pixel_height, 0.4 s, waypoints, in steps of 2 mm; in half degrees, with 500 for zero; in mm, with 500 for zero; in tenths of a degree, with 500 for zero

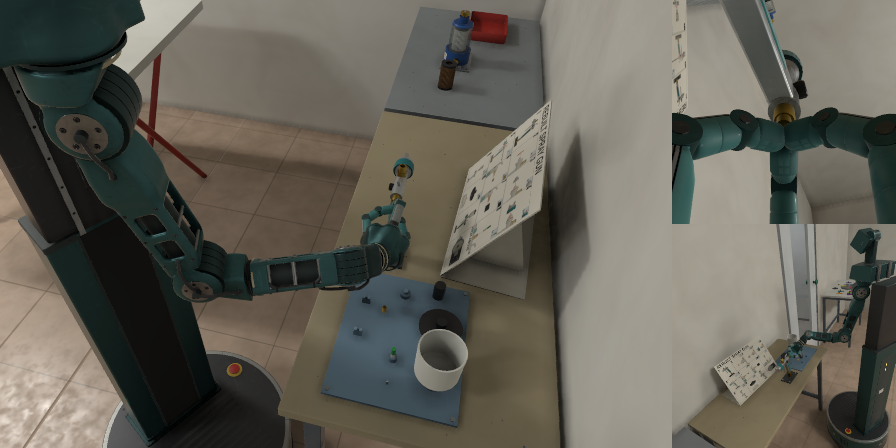R 140 767 829, 25 0 97, -65 -74 16, 0, tips 0 -8 137, 7 4 138, -7 4 137. Base. Camera 1735, 1 70 71, 100 -2 0

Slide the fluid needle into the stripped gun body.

R393206484500500500509t500495500i505503500m495503500 B500500500
